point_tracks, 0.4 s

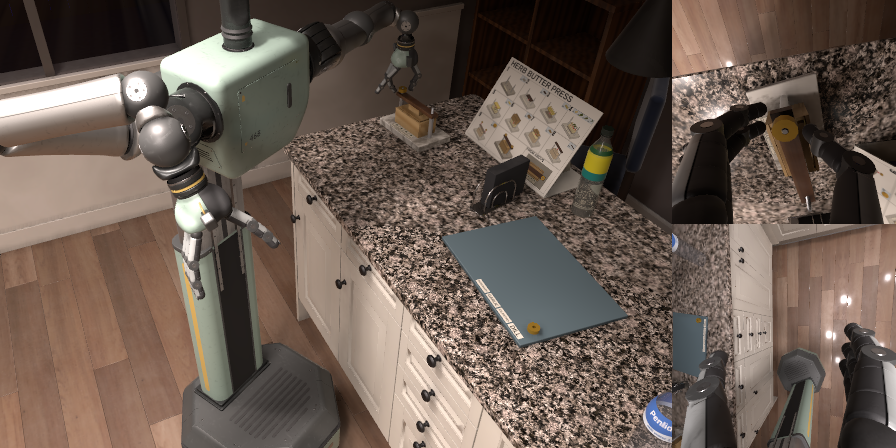R -173 65 1079, 38 82 43, -84 50 -22, 126, tips 0 -75 145, 23 74 147, 0 74 147, -23 74 147. L 234 -479 2241, 0 78 62, 98 -14 17, 41, tips 0 30 145, 23 -28 147, 0 -28 147, -23 -98 133. Base. Camera 1187, 1 -77 -63
0: (199.1, 202.5, 1.027)
1: (269.8, 239.6, 1.095)
2: (194.5, 284.4, 1.063)
3: (0.000, -0.075, 0.145)
4: (0.023, 0.074, 0.147)
5: (0.000, 0.074, 0.147)
6: (-0.023, 0.074, 0.147)
10: (404.0, 54.0, 2.166)
11: (410.1, 85.4, 2.247)
12: (393.4, 87.2, 2.236)
13: (0.000, 0.030, 0.145)
14: (0.023, -0.028, 0.147)
15: (0.000, -0.028, 0.147)
16: (-0.023, -0.098, 0.133)
base: (0.000, 0.000, 0.000)

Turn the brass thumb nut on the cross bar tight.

0: (198.8, 202.5, 1.027)
1: (269.6, 239.6, 1.095)
2: (194.3, 284.4, 1.063)
10: (404.1, 53.9, 2.166)
11: (405.2, 82.8, 2.262)
12: (398.3, 89.8, 2.220)
16: (-0.023, -0.102, 0.129)
